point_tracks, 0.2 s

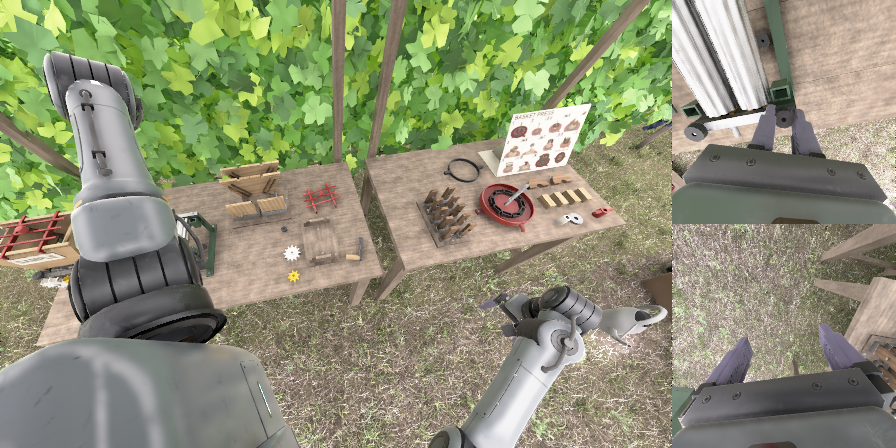R 465 273 629, 0 50 87, -54 -73 42, 94. L -538 103 794, 0 50 87, 98 17 -9, 25. Base. Head 57 60. Camera 904, 0 -50 -87
0: (533.5, 314.0, 0.524)
1: (518.6, 339.4, 0.605)
2: (484.0, 302.3, 0.652)
10: (160.2, 237.1, 0.690)
11: (189.0, 253.2, 0.792)
12: (177.3, 251.0, 0.796)
base: (0.000, 0.000, 0.000)
head: (0.999, 1.051)

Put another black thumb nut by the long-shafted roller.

0: (533.4, 314.1, 0.525)
1: (518.5, 339.4, 0.605)
2: (483.9, 302.4, 0.652)
10: (160.6, 237.0, 0.691)
11: (190.1, 254.1, 0.791)
12: (176.8, 249.8, 0.799)
head: (0.998, 1.051)
